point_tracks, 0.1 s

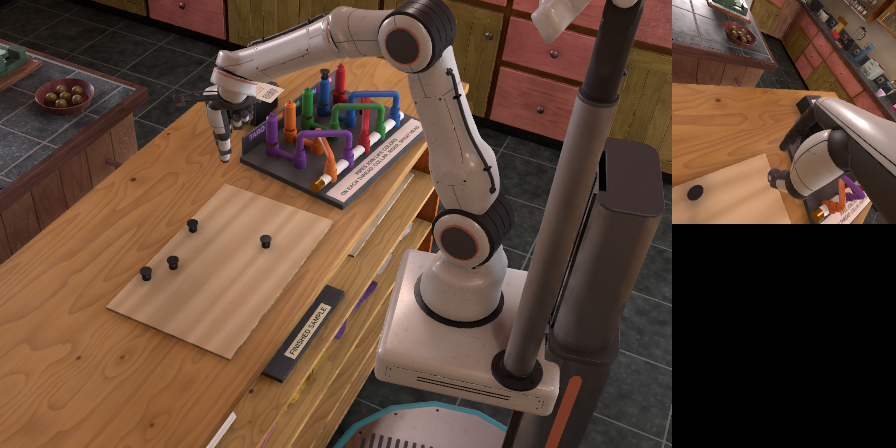R -252 -172 1811, -3 76 65, -27 -63 73, 21, tips 22 37 177, 22 95 178, 9 62 105, -14 58 93, -30 56 84. Base. Camera 1234, 5 -75 -65
0: (217.8, 98.8, 1.734)
1: (222.7, 150.6, 1.797)
2: (219.7, 140.4, 1.826)
3: (0.022, 0.037, 0.177)
4: (0.022, 0.095, 0.178)
5: (0.009, 0.062, 0.105)
6: (-0.014, 0.058, 0.093)
7: (-0.030, 0.056, 0.084)
base: (0.000, 0.000, 0.000)

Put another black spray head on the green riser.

0: (202.4, 115.4, 1.707)
1: (207.9, 167.8, 1.768)
2: (204.8, 157.1, 1.798)
4: (0.021, 0.096, 0.178)
6: (-0.014, 0.057, 0.093)
